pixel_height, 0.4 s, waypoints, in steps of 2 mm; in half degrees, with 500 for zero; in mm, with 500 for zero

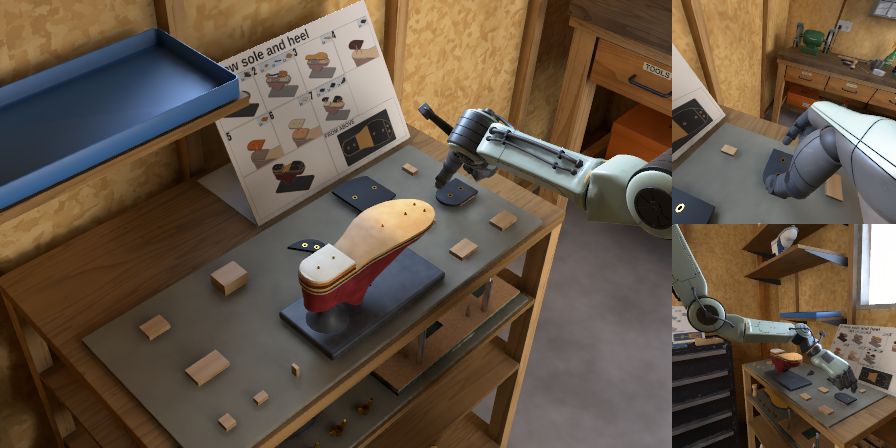R 232 937 1224, -29 91 31, 72 0 69, 39, tips 20 16 149, 20 96 150, 8 52 89, -13 48 79. Camera 1808, 0 66 75, 100 -1 0

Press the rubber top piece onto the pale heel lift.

R453185420500500500501t499501500i500500500m500500500r500500500
